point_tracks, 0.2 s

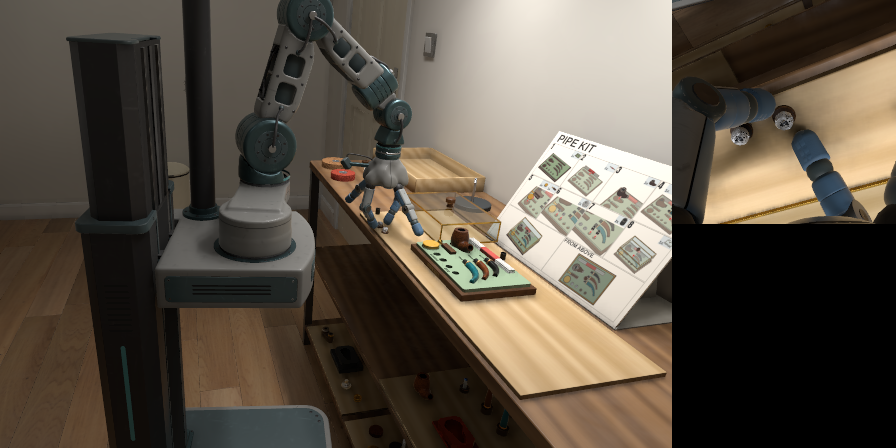R 111 -10 1246, -7 93 37, 79 -18 59, 25, tips 0 -22 158, 124 0 138, 0 22 157, -124 0 138. Base. Camera 474, 6 -93 -37
0: (384.9, 171.9, 1.202)
1: (373.2, 220.5, 1.233)
2: (386.5, 217.3, 1.260)
3: (0.000, -0.022, 0.158)
4: (0.124, 0.000, 0.138)
5: (0.000, 0.022, 0.157)
6: (-0.124, 0.000, 0.138)
base: (0.000, 0.000, 0.000)

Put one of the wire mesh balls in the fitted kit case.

0: (384.3, 172.4, 1.202)
1: (372.7, 221.0, 1.234)
2: (385.8, 217.8, 1.260)
